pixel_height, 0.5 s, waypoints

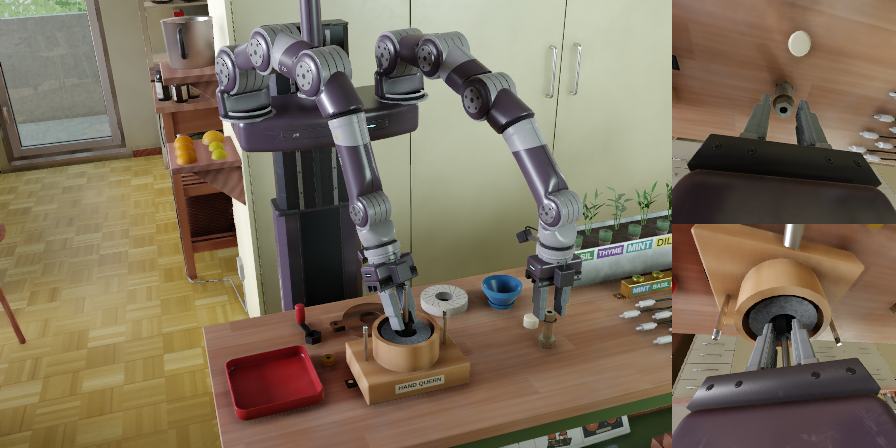R 95 689 1065, 25 91 -33, 80 0 60, 24. L 397 724 1134, 0 100 1, 96 0 28, 37. Base. Camera 807, -2 41 91, 100 5 0

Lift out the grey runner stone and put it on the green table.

R401270225500500500476 L548306090 B500500500
